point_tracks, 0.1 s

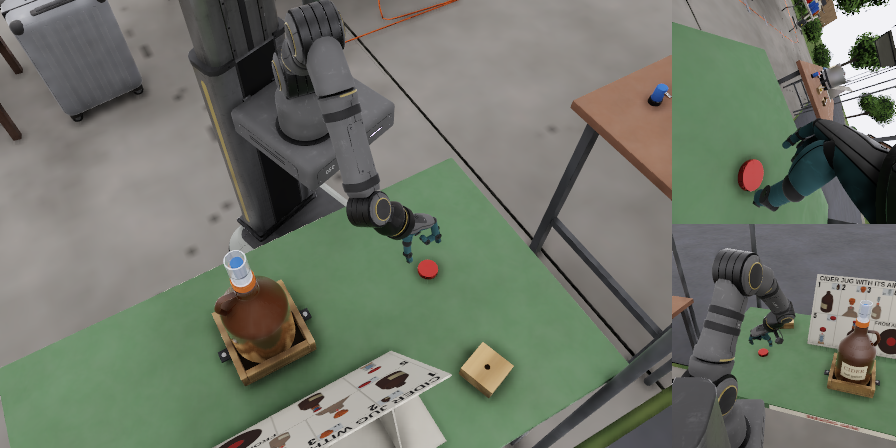R 181 50 1148, 23 72 65, 81 -51 28, 43, tips 13 1 105, 13 77 106, 5 37 62. Base. Camera 1066, -5 -55 -84
0: (414.9, 203.5, 1.070)
1: (411.3, 255.2, 1.139)
2: (434.8, 239.1, 1.157)
3: (0.013, 0.001, 0.105)
4: (0.013, 0.077, 0.106)
5: (0.005, 0.037, 0.062)
base: (0.000, 0.000, 0.000)

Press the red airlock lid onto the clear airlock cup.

0: (417.6, 217.8, 1.094)
1: (414.6, 267.1, 1.163)
2: (436.3, 252.0, 1.180)
3: (0.013, 0.004, 0.105)
4: (0.013, 0.074, 0.106)
